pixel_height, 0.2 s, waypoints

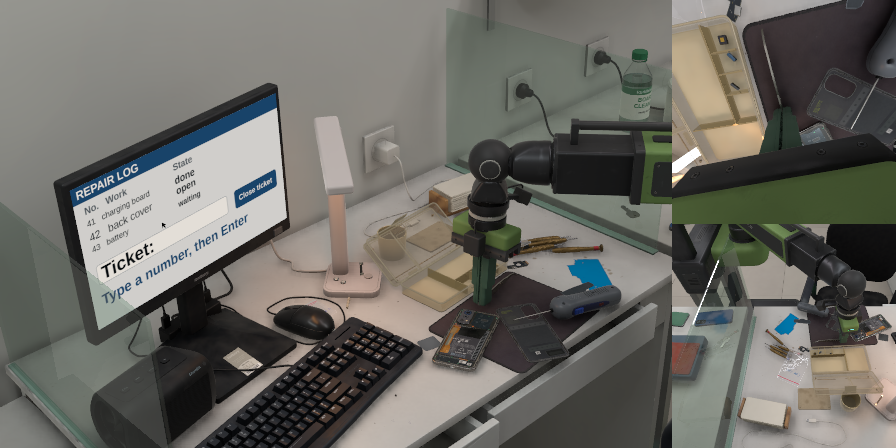R 202 994 1478, -4 100 -4, 74 0 -67, 1. Camera 1010, -3 49 87, 100 5 0

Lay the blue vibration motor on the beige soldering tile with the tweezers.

R481295017500500500506
